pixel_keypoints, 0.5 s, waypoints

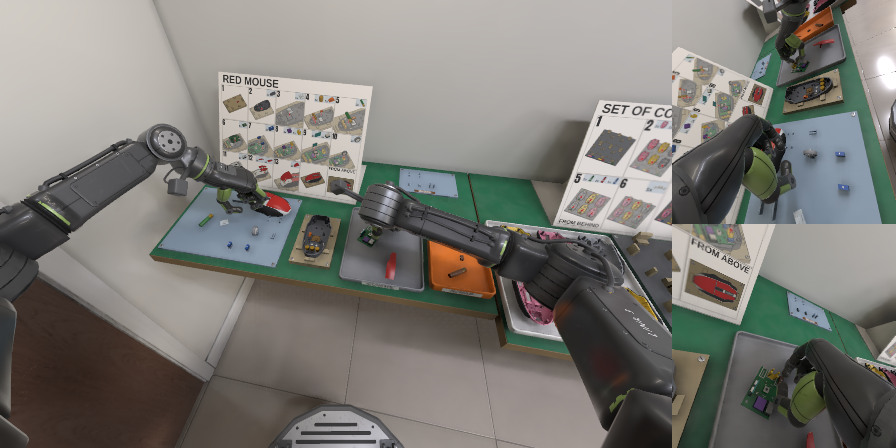R 114 21 673, -5 63 78, 57 -62 54, 1, tips 18 34 106, 19 57 108, 7 43 66, -10 40 59, -21 40 53. L -215 -31 650, 0 66 75, -94 25 -22, 7, tips 17 -31 107, 18 -63 108, 6 -43 74, -10 -40 66, -21 -39 59. Base. Head 0 48. Camera 521, 0 -67 -74

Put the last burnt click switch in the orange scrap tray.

R567449453553506461555500456t501504498i501496498m500500499r500503499l500501499 L397420500t500500499i500500501m500500500r500500500l500500500 B500500500 E499500
